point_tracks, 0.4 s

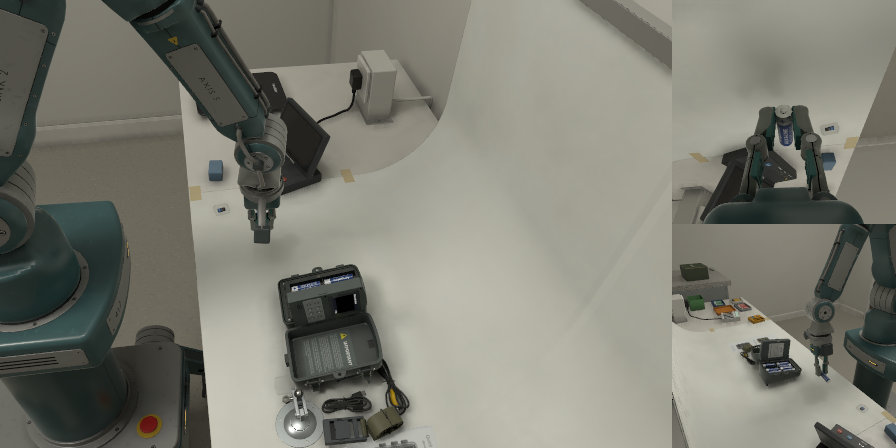R -129 -1 923, -11 57 81, -98 5 -17, 13. Base. Camera 742, 6 -70 -71
0: (260.6, 178.0, 0.825)
1: (270.5, 221.8, 0.926)
2: (251.4, 222.8, 0.920)
base: (0.000, 0.000, 0.000)

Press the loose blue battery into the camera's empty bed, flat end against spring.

0: (282.6, 184.7, 0.783)
1: (293.0, 239.1, 0.871)
2: (278.9, 232.1, 0.879)
